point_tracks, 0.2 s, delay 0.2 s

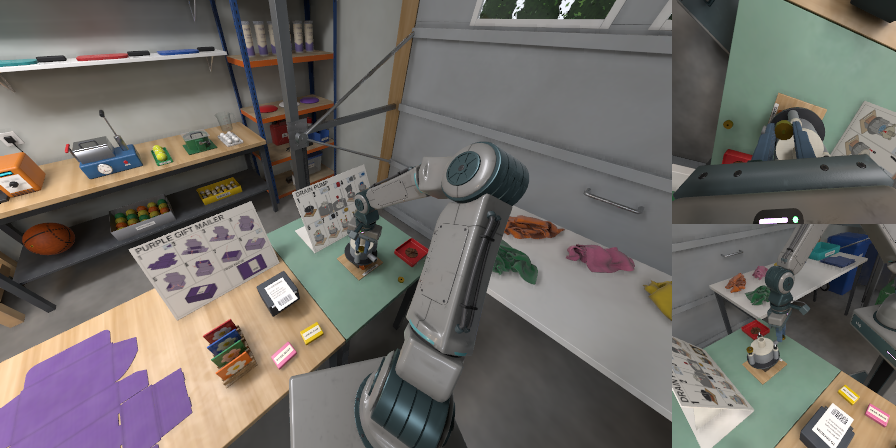R 98 91 845, -1 73 68, -89 -32 32, 24. Base. Camera 822, 0 -73 -68
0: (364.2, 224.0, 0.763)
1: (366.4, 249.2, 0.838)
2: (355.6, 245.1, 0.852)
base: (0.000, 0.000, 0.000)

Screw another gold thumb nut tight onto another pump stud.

0: (360.1, 220.9, 0.777)
1: (359.9, 244.9, 0.856)
2: (354.9, 243.3, 0.861)
